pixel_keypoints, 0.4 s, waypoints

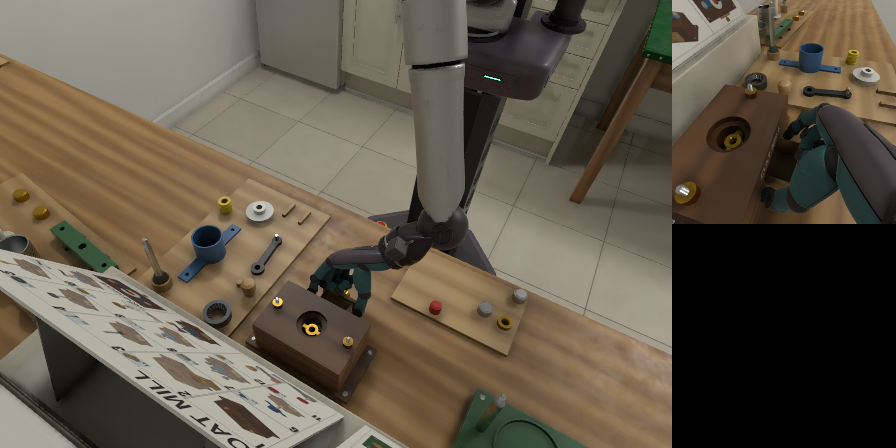R -7 142 800, -34 90 27, -83 -42 36, 44, tips 14 6 124, 15 86 125, 6 43 74, -10 40 66, -21 39 59. Base. Camera 730, 3 -67 -74

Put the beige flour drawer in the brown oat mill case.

R525499488511602494491587483t502521499i502479498m500500498r500501498l500500498 B500500500
